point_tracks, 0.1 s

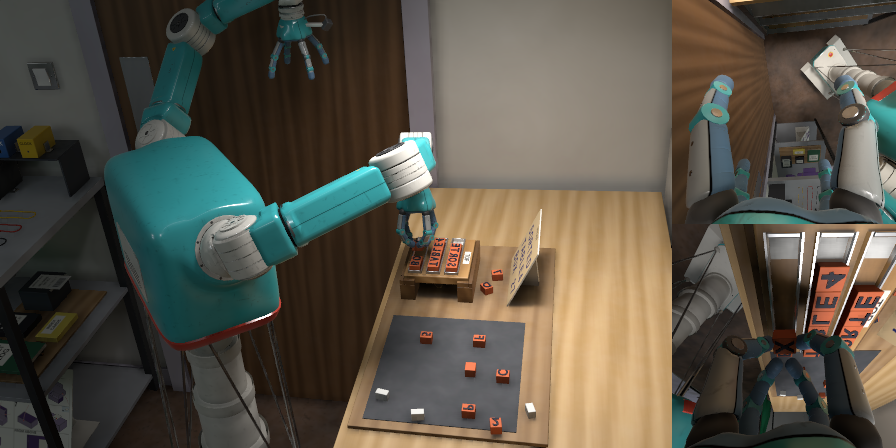R 179 42 1844, 3 97 24, 49 19 -85, 20, tips 0 -22 123, 24 0 123, 0 11 119, -11 0 118. L -91 -386 2043, 11 86 50, 44 41 -80, 126, tips 0 73 123, 73 0 123, 0 -73 123, -73 0 123. Base. Camera 1092, -11 -86 -50
0: (415.1, 189.2, 1.815)
1: (410.4, 240.2, 1.861)
2: (420.7, 244.1, 1.827)
3: (0.000, -0.022, 0.123)
4: (0.024, 0.000, 0.123)
5: (0.000, 0.011, 0.119)
6: (-0.011, 0.000, 0.118)
10: (291.4, 18.1, 1.983)
11: (310.2, 73.9, 1.984)
12: (286.3, 58.7, 2.101)
13: (0.000, 0.073, 0.123)
14: (0.073, 0.000, 0.123)
15: (0.000, -0.073, 0.123)
16: (-0.073, 0.000, 0.123)
base: (0.000, 0.000, 0.000)

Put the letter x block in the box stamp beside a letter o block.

0: (416.3, 192.9, 1.819)
1: (412.8, 244.3, 1.860)
2: (419.3, 246.9, 1.838)
3: (0.000, -0.016, 0.121)
4: (0.013, 0.001, 0.119)
5: (0.000, 0.013, 0.119)
